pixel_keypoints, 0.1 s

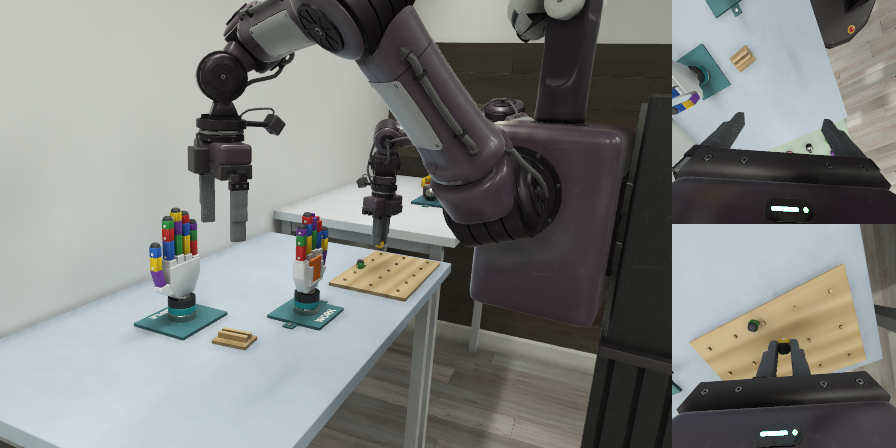R 120 43 1435, -5 97 24, 72 -13 68, 17. L -168 -1 783, -5 97 24, 54 23 -81, 110. Base. Camera 466, 5 -97 -24

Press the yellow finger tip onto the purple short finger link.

R541439469534507475540506465 L385375499403513500371483500 B500500500
